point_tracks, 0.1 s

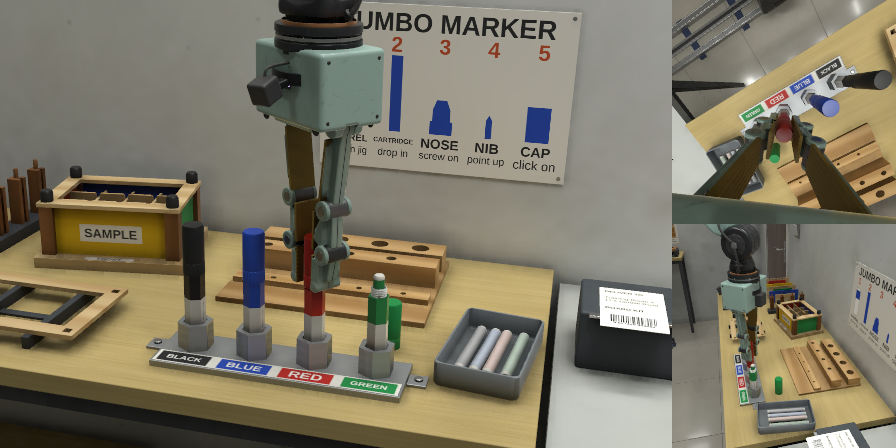R -23 43 1020, -2 94 33, -60 -28 75, 23. Camera 508, 2 -94 -33
0: (316.0, 156.8, 0.980)
1: (326.3, 268.7, 1.004)
2: (303.0, 256.6, 1.036)

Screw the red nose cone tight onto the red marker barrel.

0: (315.8, 156.7, 0.980)
1: (318.2, 265.6, 1.011)
2: (310.5, 259.4, 1.028)
